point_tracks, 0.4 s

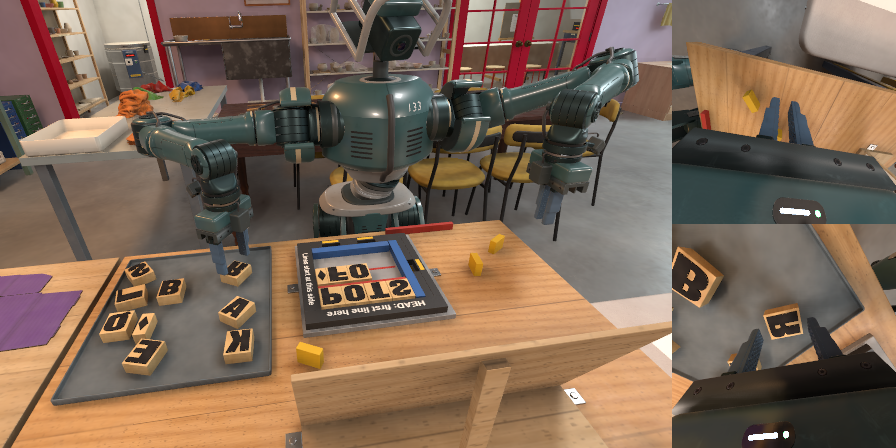R -207 70 751, 2 87 49, 40 -46 79, 62. L 417 -17 745, 3 87 50, 15 49 -86, 14. Base. Camera 482, -2 -87 -50
0: (222.0, 204.2, 0.692)
1: (219.3, 268.9, 0.719)
2: (244.3, 247.2, 0.784)
10: (559.7, 157.1, 0.686)
11: (549.1, 218.6, 0.731)
12: (538.5, 210.6, 0.760)
base: (0.000, 0.000, 0.000)

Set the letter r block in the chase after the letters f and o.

0: (223.2, 212.1, 0.700)
1: (220.8, 275.8, 0.727)
2: (245.5, 253.3, 0.792)
